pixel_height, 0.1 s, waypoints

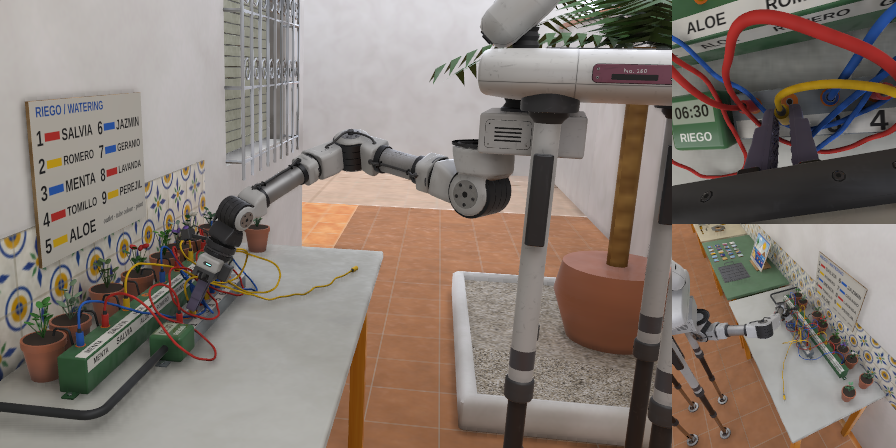R -304 523 1385, -41 90 -14, 6 17 98, 12. Base. Camera 592, 1 23 97, 100 -2 0

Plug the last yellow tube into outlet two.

R193303071503500504488 B500500500
